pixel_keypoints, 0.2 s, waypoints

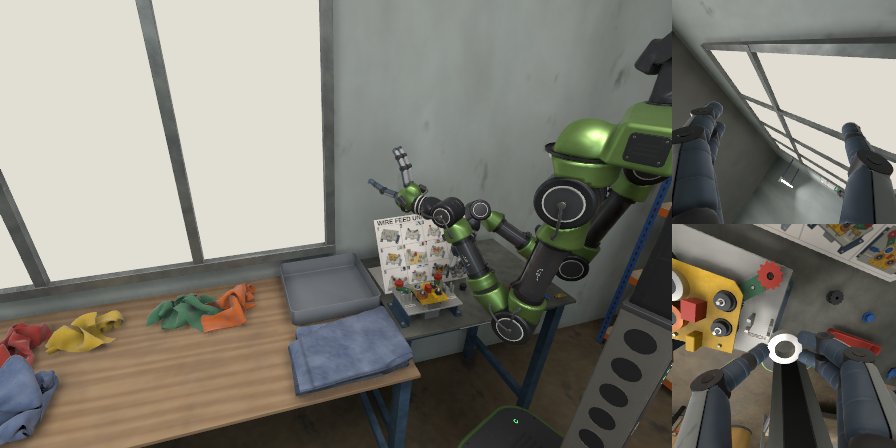R 450 174 1337, 5 88 47, 76 -33 55, 30, tips 0 -24 145, 12 23 146, -12 23 146. L 149 -171 1110, -59 -79 19, -45 52 73, 126, tips 0 75 145, 12 -74 147, -12 -74 147. Base. Camera 924, -1 -89 -45

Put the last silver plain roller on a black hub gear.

R607531498599574505608572489t500509497i500493498m500492498 L572460500535437500561392500i500500500m500500500 B500500500
